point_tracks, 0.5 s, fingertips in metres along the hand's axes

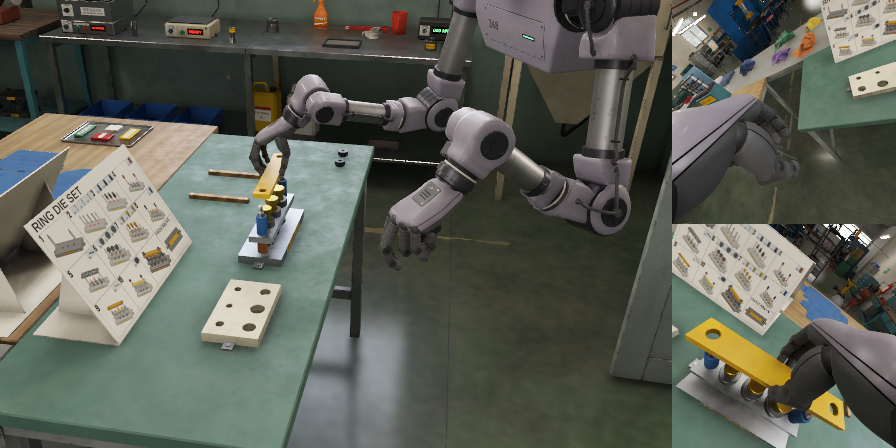R -164 -135 1640, -2 91 41, -100 -6 8, 34, tips 15 19 124, 22 68 126, 5 68 125, -13 68 122, -31 62 109. L 119 53 1060, -1 88 48, 94 -16 31, 36, tips 15 -21 124, 23 -72 125, 5 -72 126, -11 -40 66, -27 -37 59. Base. Camera 869, 2 -88 -48
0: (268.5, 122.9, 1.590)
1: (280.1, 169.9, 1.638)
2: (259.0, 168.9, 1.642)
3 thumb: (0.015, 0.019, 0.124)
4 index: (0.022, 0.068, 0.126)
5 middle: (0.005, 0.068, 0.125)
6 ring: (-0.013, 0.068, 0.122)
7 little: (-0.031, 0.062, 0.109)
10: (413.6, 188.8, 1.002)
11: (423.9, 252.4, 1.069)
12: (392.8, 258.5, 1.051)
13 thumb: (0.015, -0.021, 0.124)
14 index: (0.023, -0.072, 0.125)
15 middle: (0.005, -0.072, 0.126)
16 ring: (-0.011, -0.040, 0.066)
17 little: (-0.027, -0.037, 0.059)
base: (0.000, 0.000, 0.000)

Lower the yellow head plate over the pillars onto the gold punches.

0: (268.6, 128.0, 1.595)
1: (276.7, 174.9, 1.642)
2: (261.6, 173.6, 1.647)
3 thumb: (0.020, 0.056, 0.112)
4 index: (0.020, 0.046, 0.119)
5 middle: (0.005, 0.056, 0.120)
6 ring: (-0.013, 0.065, 0.121)
7 little: (-0.032, 0.062, 0.109)
10: (413.2, 188.7, 1.002)
11: (423.5, 252.2, 1.069)
12: (392.3, 258.3, 1.052)
